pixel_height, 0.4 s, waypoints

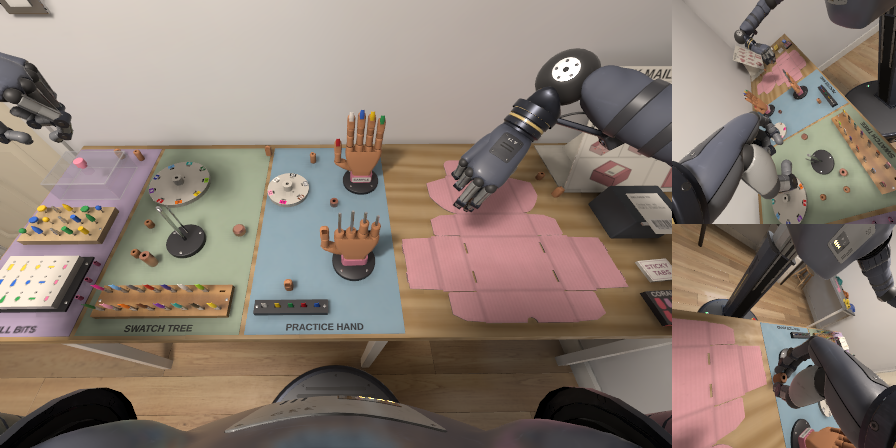R 251 412 334, -11 99 11, -68 1 -74, 12, tips 15 33 124, 24 60 126, 6 60 125, -10 41 60, -22 41 54. L -410 266 318, 0 100 0, -100 0 -9, 14, tips 17 -26 106, 17 -68 108, 7 -44 74, -10 -40 66, -21 -39 60. Base. Head 0 56. Camera 590, 0 83 56, 100 0 0

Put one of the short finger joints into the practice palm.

R414199205499445500488t501505499i499496499m500499499r500500500l501499501 L047142323500500500501t500500500i500500500m500500500r500500500l500500500 B500500500
